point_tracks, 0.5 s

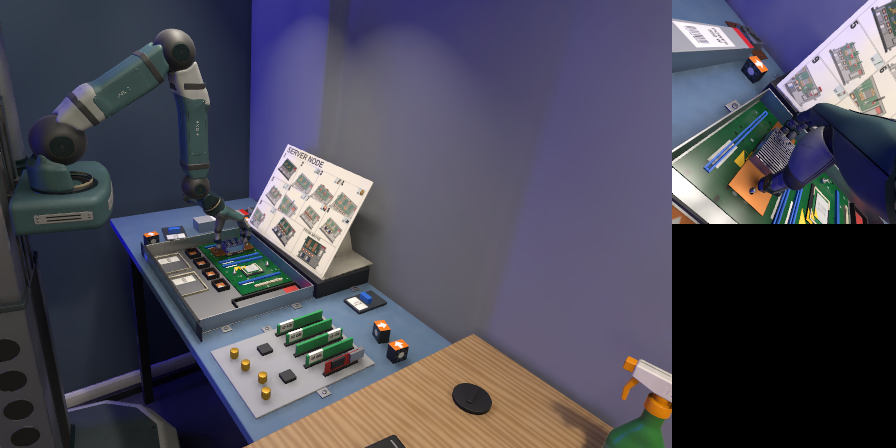R -328 57 1433, -4 93 36, 75 -21 63, 71, tips 15 3 125, 24 90 125, 7 89 125. Base. Camera 1548, 9 -91 -40
0: (229.3, 205.2, 1.390)
1: (217.7, 244.7, 1.405)
2: (243.5, 237.9, 1.462)
3: (0.015, 0.003, 0.125)
4: (0.024, 0.090, 0.125)
5: (0.007, 0.089, 0.125)
base: (0.000, 0.000, 0.000)

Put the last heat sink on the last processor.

0: (229.3, 196.8, 1.378)
1: (217.8, 236.6, 1.394)
2: (243.3, 230.2, 1.450)
3: (0.015, 0.005, 0.125)
4: (0.024, 0.089, 0.125)
